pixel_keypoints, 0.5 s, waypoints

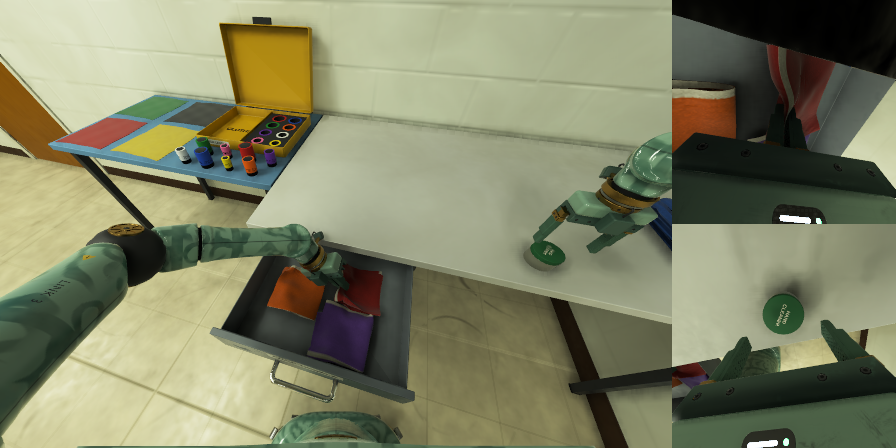R 518 40 503, 0 67 74, 96 20 -18, 98. L 21 175 636, 57 65 51, 78 -23 -58, 4. Base. Head 0 49. Camera 1299, 0 -66 -75

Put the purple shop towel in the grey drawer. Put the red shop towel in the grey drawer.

L482555498514589487501591508 B500500500 E500500
